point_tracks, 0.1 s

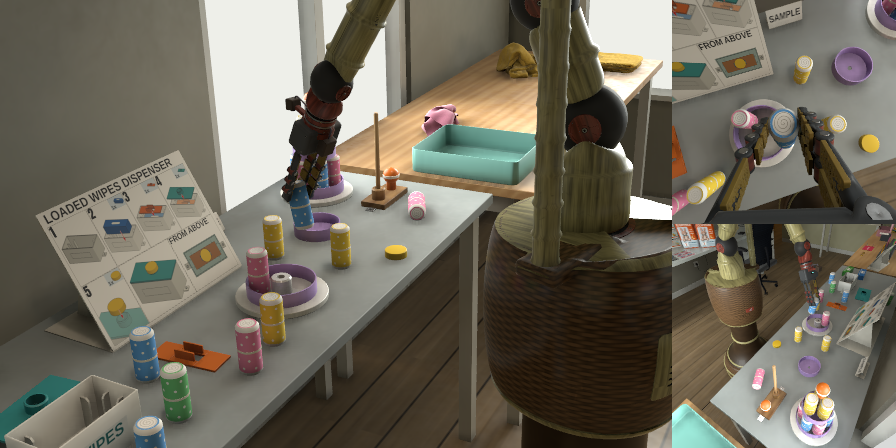R -81 -74 1884, -26 70 66, 72 -32 62, 38. Camera 901, -5 -92 -39
0: (310.5, 143.7, 1.805)
1: (285.9, 191.5, 1.866)
2: (306.7, 183.4, 1.903)

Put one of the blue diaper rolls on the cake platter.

0: (296.5, 151.2, 1.756)
1: (270.4, 197.2, 1.823)
2: (291.6, 189.5, 1.856)
